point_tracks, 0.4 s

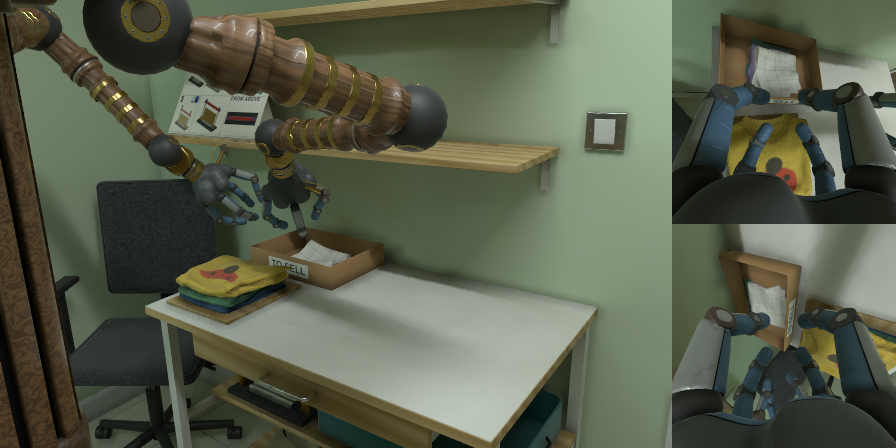R -95 -13 1478, 15 63 76, -96 28 -4, 61, tips 0 -40 179, 40 0 179, 0 40 179, -40 0 179. L -238 -42 1599, 70 51 50, 67 -72 -20, 61, tips 0 40 179, 40 0 179, 0 -40 179, -40 0 179. Base. Camera 617, -4 -96 -28
0: (288.1, 186.4, 1.386)
1: (313.1, 213.5, 1.480)
2: (282.9, 222.4, 1.476)
3: (0.000, -0.040, 0.179)
4: (0.040, 0.000, 0.179)
5: (0.000, 0.040, 0.179)
6: (-0.040, 0.000, 0.179)
10: (215.2, 184.5, 1.539)
11: (259.0, 197.3, 1.591)
12: (240.6, 218.3, 1.607)
13: (0.000, 0.040, 0.179)
14: (0.040, 0.000, 0.179)
15: (0.000, -0.040, 0.179)
16: (-0.040, 0.000, 0.179)
base: (0.000, 0.000, 0.000)

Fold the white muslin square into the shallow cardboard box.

0: (284.7, 178.3, 1.339)
1: (313.2, 206.3, 1.432)
2: (277.0, 217.0, 1.428)
3: (0.000, -0.048, 0.179)
4: (0.047, 0.000, 0.179)
5: (0.000, 0.048, 0.179)
6: (-0.048, 0.000, 0.179)
10: (204.8, 176.3, 1.505)
11: (251.5, 187.9, 1.556)
12: (229.8, 212.9, 1.574)
13: (0.000, 0.048, 0.179)
14: (0.047, 0.000, 0.179)
15: (0.000, -0.048, 0.179)
16: (-0.048, 0.000, 0.179)
